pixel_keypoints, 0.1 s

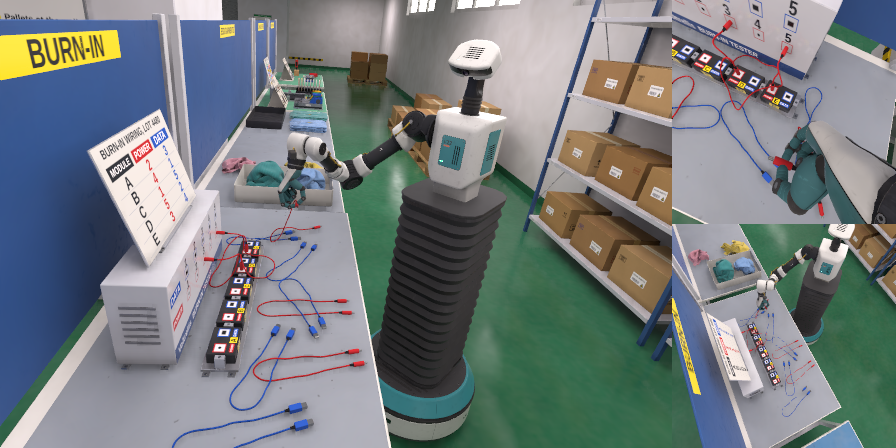R -136 -60 1445, 45 88 15, -89 42 17, 1, tips 18 35 106, 19 56 108, 7 45 62, -10 43 55, -22 42 51. Base. Camera 1619, 8 -89 -44

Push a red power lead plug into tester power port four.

R446428500463473501460474500t501508496i501492496m500500500r500499500l500500500
